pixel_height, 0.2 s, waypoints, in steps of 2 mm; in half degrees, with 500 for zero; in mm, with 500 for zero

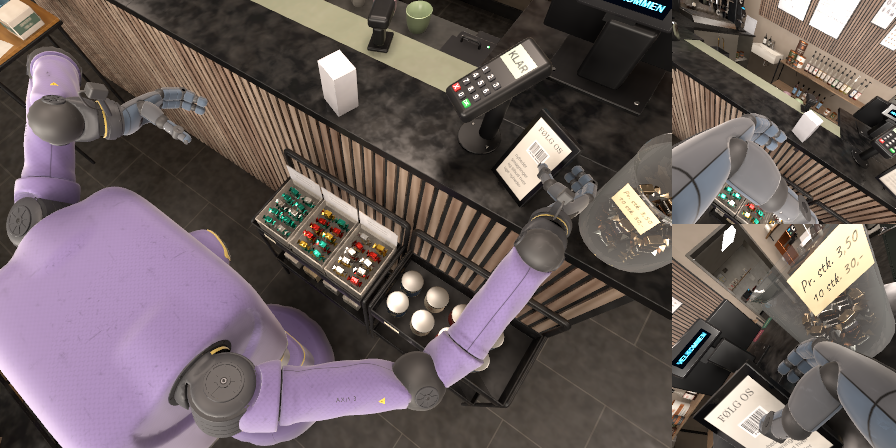R 356 668 392, -3 19 98, 94 35 -3, 52, tips 17 6 106, 26 74 107, 7 74 107. L -317 540 465, 85 51 -15, 1 -29 -96, 83, tips 17 11 104, 26 -92 107, 7 -92 107. Camera 1889, -9 91 41, 100 10 0

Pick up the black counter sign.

R560153617504487499500t500500500 L190120675500500500500
